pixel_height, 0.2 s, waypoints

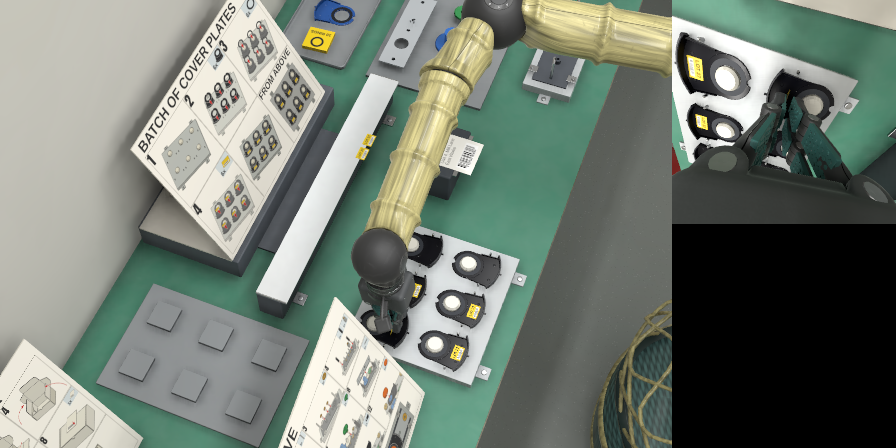R 37 1670 882, 11 99 8, -92 7 39, 8. Base. Camera 1716, -3 84 54, 100 4 0

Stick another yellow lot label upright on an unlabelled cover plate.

R393314044502500504501 B500500500
